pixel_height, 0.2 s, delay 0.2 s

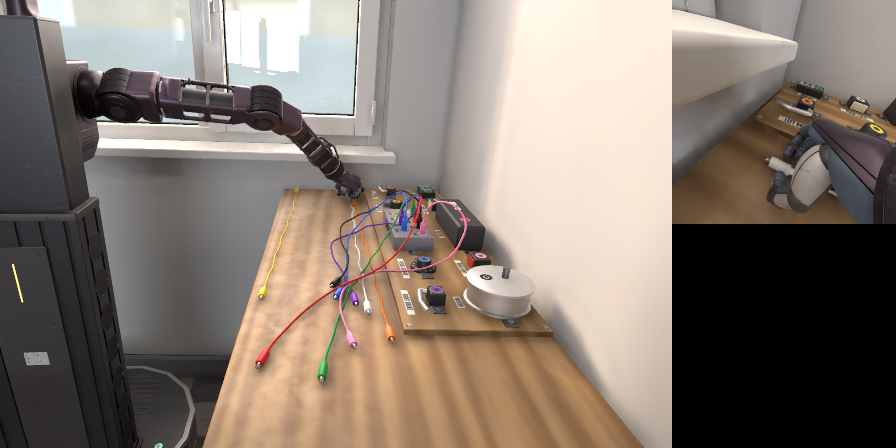R 56 415 1334, -1 90 44, 100 0 2, 11, tips 14 23 90, 15 56 92, 5 37 62, -8 34 56, -18 33 50. Base. Camera 420, 1 36 93, 100 -3 0

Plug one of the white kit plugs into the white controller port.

R348197000500500500500t500500500i500500500m500500500r500500500l500500500 B500500500
